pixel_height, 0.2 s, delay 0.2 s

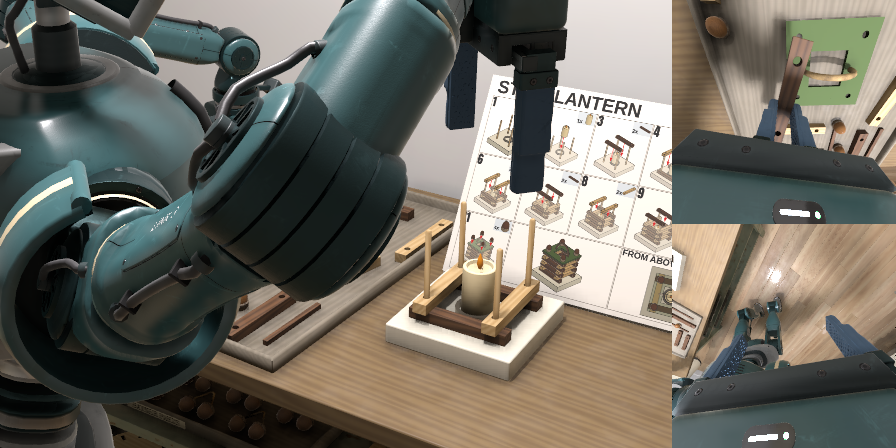R 106 293 728, 0 100 0, 26 0 -96, 110. L -155 699 1576, -2 100 0, 64 1 -77, 19. Base. Camera 799, 0 44 90, 100 1 0

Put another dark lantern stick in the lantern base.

R491140506 L286169142499533500481 B500500500
